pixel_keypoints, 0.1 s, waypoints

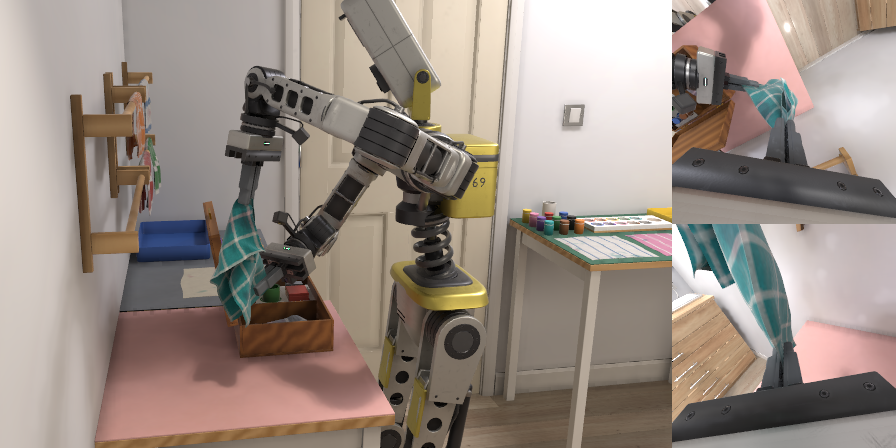R -157 128 1466, -57 53 -63, -79 -13 60, 2. L -166 -49 1359, -19 97 18, -48 7 -87, 2. Base. Camera 716, 2 -97 -25

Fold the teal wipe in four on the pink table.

R458542497426596500420594498 L418367496405463499412462495 B501500500
